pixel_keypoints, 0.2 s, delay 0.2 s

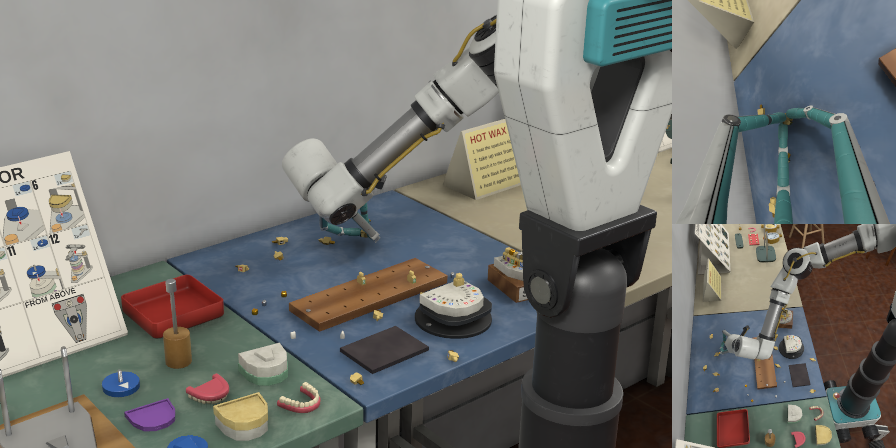R 53 10 1995, 32 34 89, -28 93 -25, 6, tips 0 -3 198, 11 5 199, -12 6 199. Base. Camera 869, -1 -91 -42

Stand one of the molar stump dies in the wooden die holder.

R514443463524508457518519455t500503499i488496496m513496496 B500500500
